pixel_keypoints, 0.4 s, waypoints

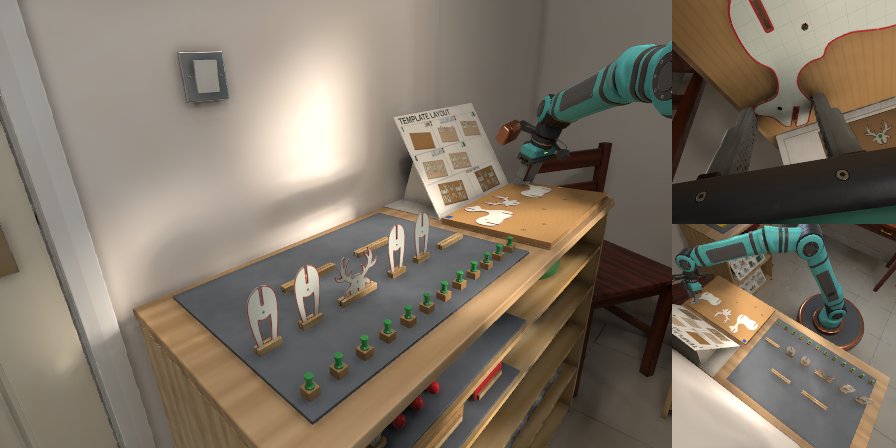R 594 -140 1225, -12 79 60, -85 24 -47, 51. Base. Camera 377, -6 -93 -35

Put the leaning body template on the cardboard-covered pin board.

R701381499691430497679435501 B500500500
